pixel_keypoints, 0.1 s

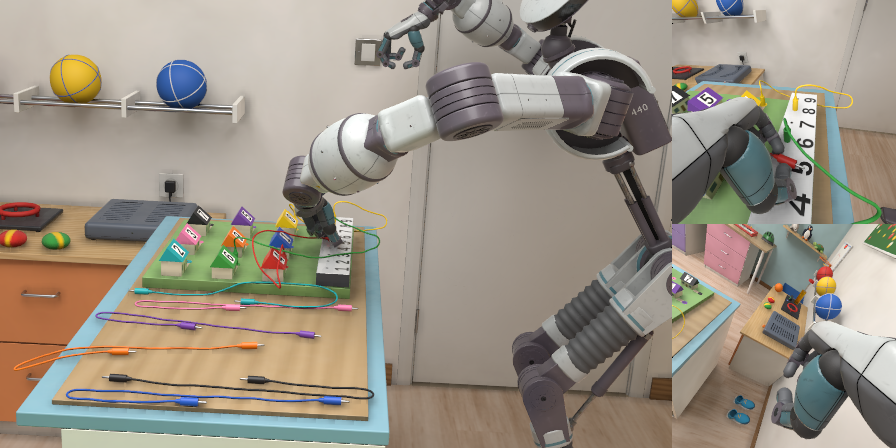R 184 -449 2562, -4 96 28, -99 -7 9, 8, tips 24 38 133, 27 78 136, 8 54 93. L -11 42 2056, 40 79 46, 43 28 -86, 7, tips 24 -38 133, 26 -78 135, 9 -54 92. Base. Camera 688, 5 -96 -28

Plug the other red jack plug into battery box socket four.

R564205500565268500558268500t500501499i500500500m500500499 L473463500496527501493524498t500496500i501505500m500500500 B500500500
